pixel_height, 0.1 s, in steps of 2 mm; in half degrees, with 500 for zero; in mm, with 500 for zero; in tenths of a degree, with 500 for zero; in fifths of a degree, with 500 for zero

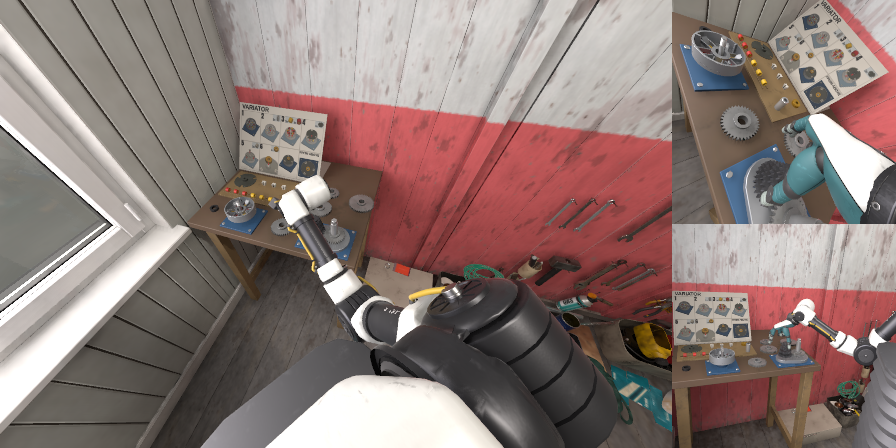R -101 570 533, 0 100 1, -32 -1 95, 95, tips 15 -9 124, 24 101 126, 6 103 126, -10 41 66, -21 39 59. Base. Head -36 48. Camera 1490, 1 75 66, 100 -1 0

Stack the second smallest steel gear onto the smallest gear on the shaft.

R291215451501494501501t500500500i500502500r500500500l500500499 B500500500
